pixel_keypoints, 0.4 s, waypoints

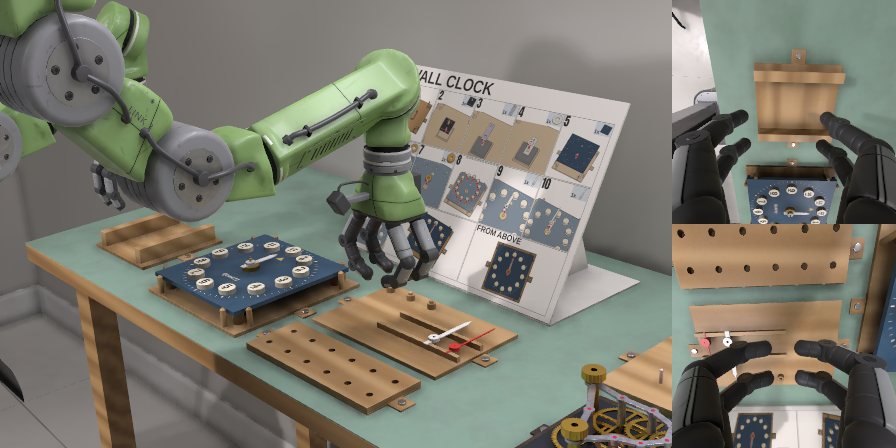R 66 73 1299, 2 95 32, -64 -24 73, 21, tips 19 -19 130, 18 18 130, -18 19 131, -18 -19 131. L -310 -52 1604, 6 94 35, 76 -27 59, 80, tips 18 48 147, 18 -48 147, -18 -48 146, -18 48 146. Base. Camera 588, -6 -93 -35

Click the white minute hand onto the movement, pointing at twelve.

R605490462616634462592620463t500500499i500500500m500500500r500500500 L296341500333439501277463499t500500500i500500500m500500500r500500500 B500500500
